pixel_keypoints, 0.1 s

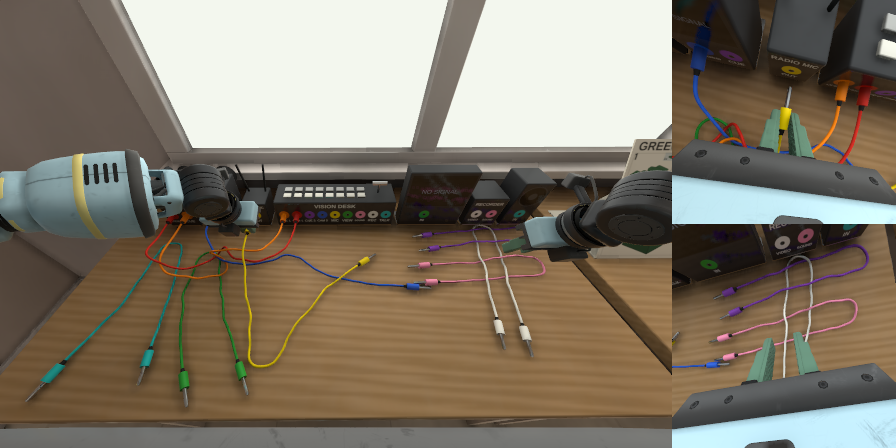R 384 49 479, -1 33 94, 100 0 1, 27. L -231 11 592, 0 33 95, 100 0 0, 13. Base. Head 0 46. Camera 504, 0 -70 -72

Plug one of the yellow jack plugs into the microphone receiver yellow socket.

R736507499 L395479535418504529410504529 B500500500
